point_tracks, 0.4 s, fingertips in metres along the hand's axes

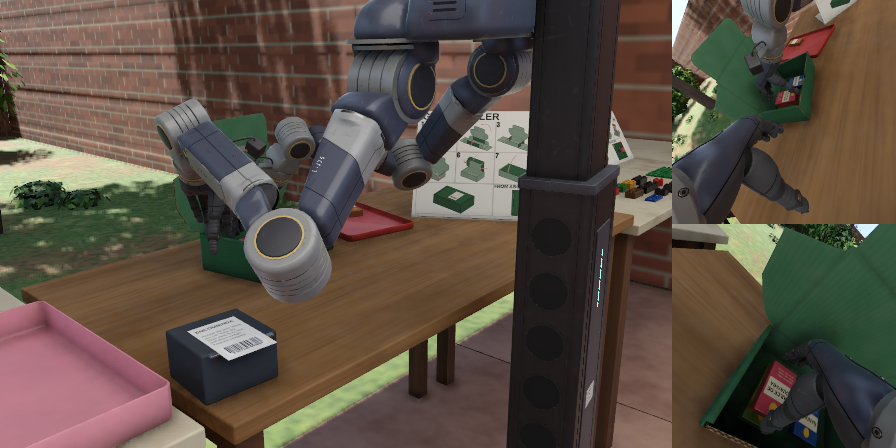R -176 22 1374, 3 96 28, -83 -13 54, 95, tips 15 -9 124, 21 100 126, 4 102 125, -13 103 122, -28 102 103. L -204 22 1131, 3 96 28, 1 28 -96, 96, tips 16 12 123, 21 -105 124, 4 -106 125, -12 -106 122, -28 -104 102. Base. Camera 1255, -3 -96 -28
0: (247.9, 177.8, 1.341)
1: (272.9, 237.2, 1.343)
2: (231.5, 229.6, 1.405)
3 thumb: (0.015, -0.009, 0.124)
4 index: (0.021, 0.100, 0.126)
5 middle: (0.004, 0.102, 0.125)
6 ring: (-0.013, 0.103, 0.122)
7 little: (-0.028, 0.102, 0.103)
10: (212.2, 168.2, 1.097)
11: (212.4, 246.3, 1.075)
12: (223.5, 226.4, 1.186)
13 thumb: (0.016, 0.012, 0.123)
14 index: (0.021, -0.105, 0.124)
15 middle: (0.004, -0.106, 0.125)
16 ring: (-0.012, -0.106, 0.122)
17 little: (-0.028, -0.104, 0.102)
base: (0.000, 0.000, 0.000)

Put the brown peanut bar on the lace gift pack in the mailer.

0: (276.8, 150.9, 1.366)
1: (300.8, 209.4, 1.367)
2: (259.7, 202.7, 1.433)
4 index: (0.021, 0.102, 0.125)
6 ring: (-0.013, 0.102, 0.122)
7 little: (-0.027, 0.102, 0.104)
10: (212.3, 168.2, 1.097)
11: (212.5, 246.3, 1.075)
12: (223.5, 226.4, 1.186)
13 thumb: (0.015, 0.012, 0.123)
14 index: (0.021, -0.106, 0.125)
base: (0.000, 0.000, -0.001)
